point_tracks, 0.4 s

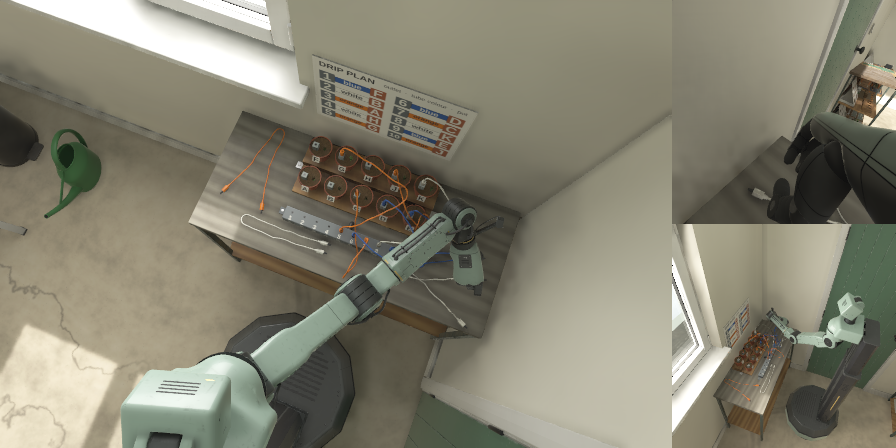R 418 150 1421, 38 25 89, -6 97 -24, 13, tips 22 34 129, 23 79 130, 8 53 90, -13 48 80. Base. Camera 1519, 0 -24 -97
0: (471.6, 266.8, 1.314)
1: (476.7, 268.3, 1.425)
2: (476.8, 279.2, 1.417)
3: (0.022, 0.034, 0.129)
4: (0.023, 0.079, 0.130)
5: (0.008, 0.053, 0.090)
6: (-0.013, 0.048, 0.080)
base: (0.000, 0.000, 0.000)

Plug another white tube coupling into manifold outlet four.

0: (470.5, 267.9, 1.327)
1: (475.6, 269.2, 1.438)
2: (475.7, 280.2, 1.430)
6: (-0.013, 0.049, 0.080)
